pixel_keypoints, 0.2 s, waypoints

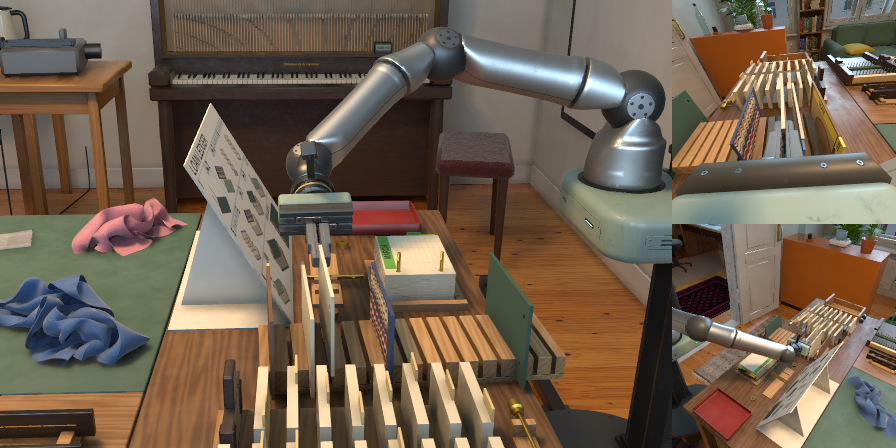R -22 48 1114, 10 66 -75, -99 4 -10, 4. Base. Camera 575, 1 -94 -35

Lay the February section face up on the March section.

R476428505489502505476503505 B500500500
